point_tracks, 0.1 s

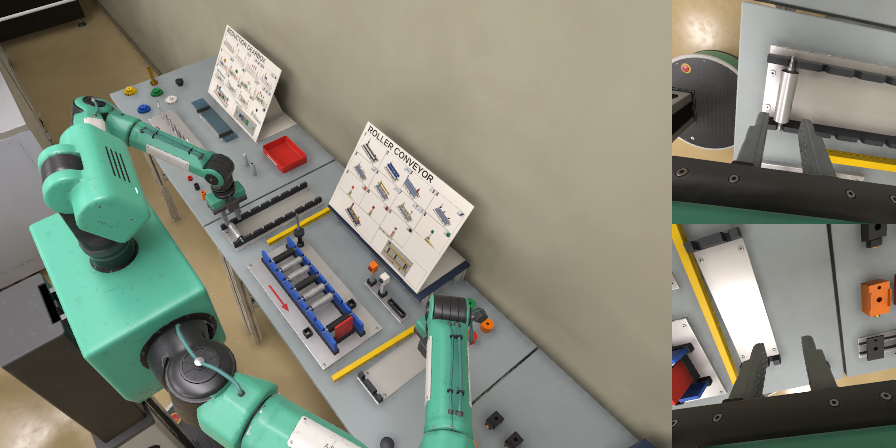R 222 311 1087, 1 65 76, 53 64 -56, 36. L -326 -17 1483, 2 64 76, 81 -46 37, 31. Base. Camera 1217, -1 -64 -77
0: (439.7, 333.7, 0.995)
1: (423.7, 348.7, 1.102)
2: (439.4, 368.1, 1.071)
10: (223.7, 190.9, 1.392)
11: (238.4, 213.9, 1.493)
12: (224.0, 221.2, 1.474)
base: (0.000, 0.000, 0.000)

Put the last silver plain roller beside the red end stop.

0: (440.0, 333.6, 0.996)
1: (424.0, 348.7, 1.103)
2: (439.7, 368.1, 1.072)
10: (223.1, 192.2, 1.400)
11: (237.9, 214.7, 1.502)
12: (223.6, 222.1, 1.484)
